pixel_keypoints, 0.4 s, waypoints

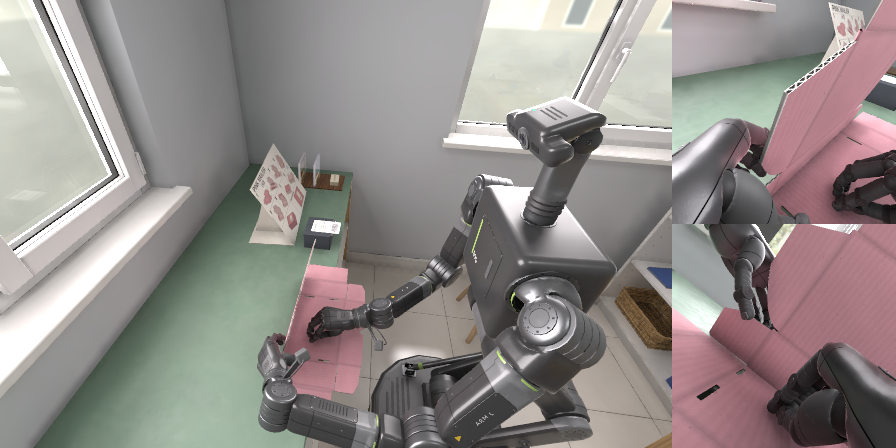R -69 348 953, -69 62 37, -71 -50 -50, 0, tips 12 49 121, 22 49 125, 3 53 126, -13 47 121, -28 49 109. L -125 340 854, 34 18 92, 78 50 -38, 52, tips 15 -13 124, 20 -81 125, 4 -80 126, -12 -81 122, -27 -83 109. Base. Camera 1611, 3 -79 -61

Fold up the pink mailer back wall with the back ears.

R504640505479671505474668505t503499500i500495498m501495498r500499500l500500500 L421711494456687501436674493t500500500i500503500m500500500r500500500l500500500 B500500500
